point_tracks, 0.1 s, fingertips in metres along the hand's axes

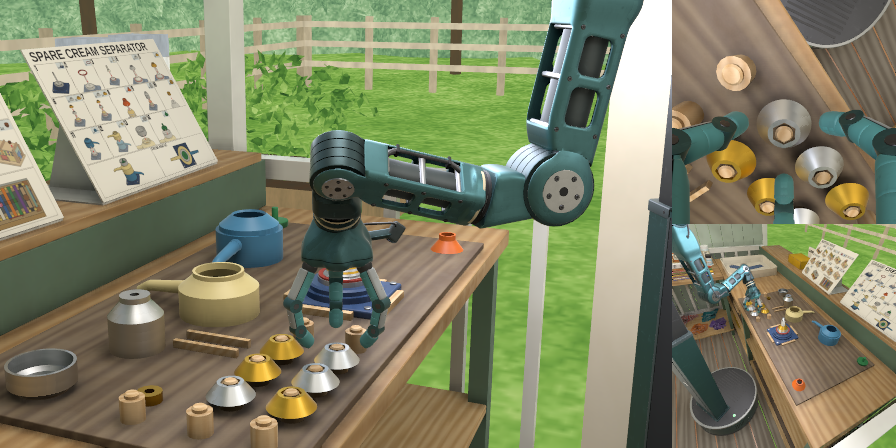R 1 138 1127, 0 97 25, 2 25 -97, 69, tips 0 -43 153, 37 21 153, -37 22 152. Base. Camera 491, 0 -97 -26
0: (335.9, 240.2, 1.096)
1: (335.0, 316.4, 1.170)
2: (336.4, 342.0, 1.084)
3 thumb: (0.000, -0.043, 0.153)
4 index: (0.037, 0.021, 0.153)
5 middle: (-0.037, 0.022, 0.152)
base: (0.000, 0.000, 0.000)

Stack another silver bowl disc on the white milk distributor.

0: (335.8, 256.1, 1.102)
1: (335.0, 331.0, 1.176)
2: (336.4, 357.6, 1.089)
4 index: (0.038, 0.021, 0.153)
